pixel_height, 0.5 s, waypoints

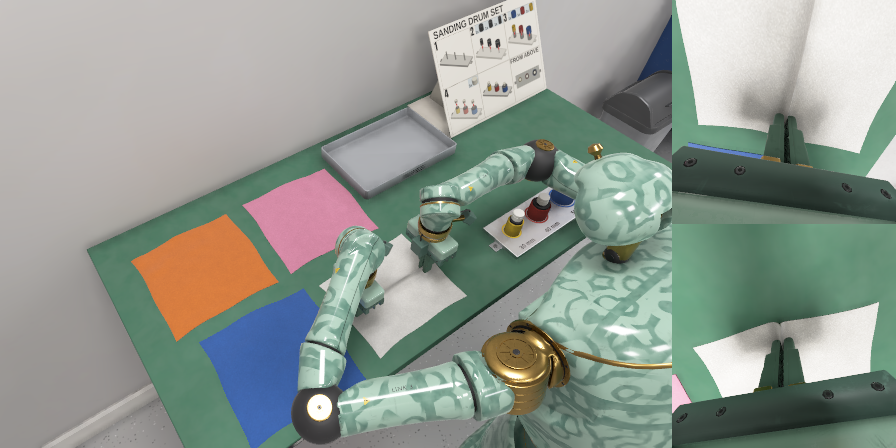R 207 944 680, 0 100 0, 58 0 -82, 3. L 47 943 566, 1 100 1, 58 0 -81, 3. Base. Camera 958, 0 76 65, 100 0 0

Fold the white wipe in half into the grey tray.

R428252063500500500502 L356295063500500500502 B500500500
